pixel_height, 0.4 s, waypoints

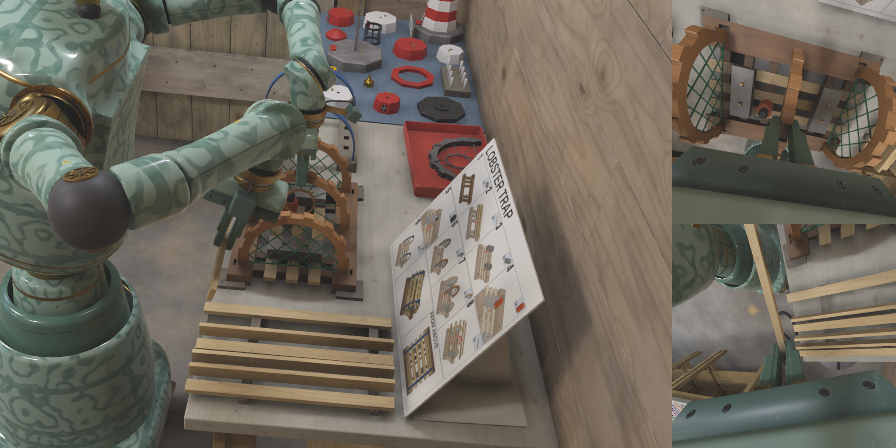R -97 749 936, -31 95 1, 95 31 -3, 7. L 14 820 1226, 0 100 0, -3 0 -100, 13. Base. Camera 956, 6 60 80, 100 -9 0

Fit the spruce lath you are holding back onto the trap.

R224238207500500500493 L301176136500500500523
